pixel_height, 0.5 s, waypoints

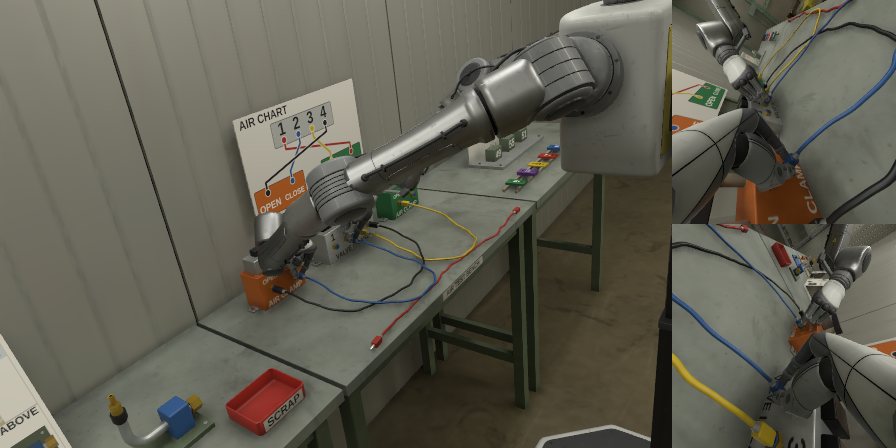R -60 660 1443, -34 91 25, -65 -3 -76, 2, tips 16 37 134, 17 61 135, 7 49 68, -12 46 60. L -211 659 1266, -30 91 29, -65 3 -76, 0, tips 17 -40 134, 17 -65 135, 7 -49 68, -11 -47 60. Base. Camera 720, -6 39 92, 99 16 0

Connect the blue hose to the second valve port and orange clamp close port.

R352235062500500500502t500499500i500502499m500500500 L298271063500500500501t500501500i500499500r500500500 B500500500
